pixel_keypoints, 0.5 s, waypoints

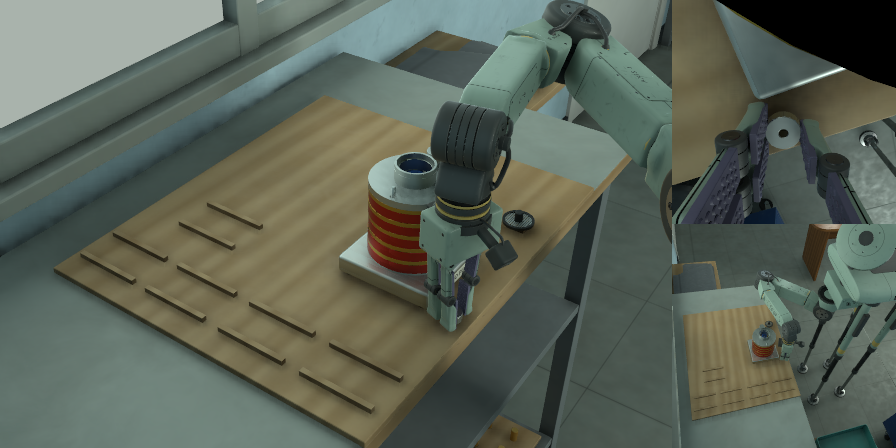R 148 102 1124, 1 81 59, 83 -33 44, 23. Base. Camera 780, -1 -81 -59

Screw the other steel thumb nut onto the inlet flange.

R602290434581426446609426429 B500500500
